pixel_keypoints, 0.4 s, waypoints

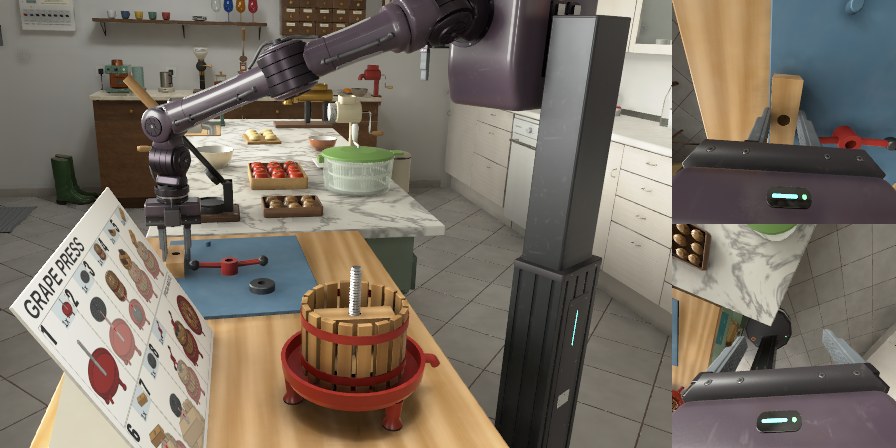R 289 -417 1649, -2 95 31, 76 -18 63, 110. L -342 65 1260, -2 95 31, 98 -4 20, 36. Base. Camera 500, 3 -95 -31

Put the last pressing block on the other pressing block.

R605210500586278500616276500 L336443491350524490330525493 B500500500
